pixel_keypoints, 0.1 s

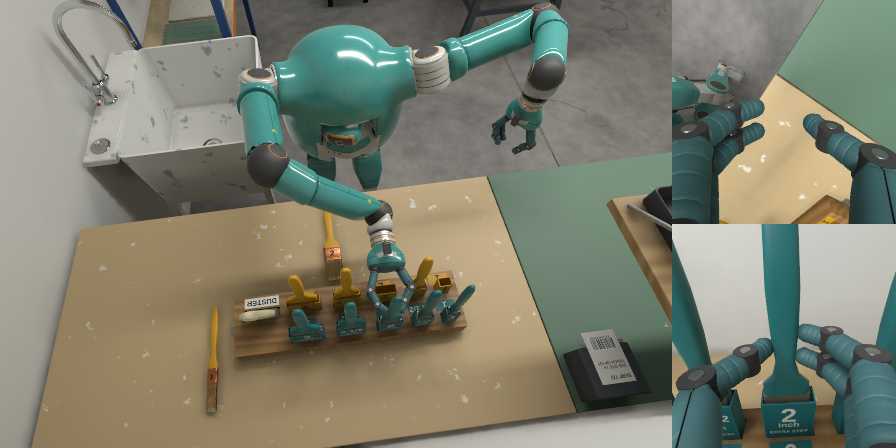R 127 186 843, 10 90 -43, -100 10 -2, 18, tips 0 -17 144, 12 19 146, -12 17 146. L 474 -221 1040, 5 46 88, 62 68 -39, 33, tips 0 26 145, 12 -25 147, -12 -25 147. Base. Camera 1010, -5 -47 -88

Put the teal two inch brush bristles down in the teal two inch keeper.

R548548501566622501546624501t500498500i500503500m500503500 L688332500677387501664371498t500500500i500500500m500500500 B500500500
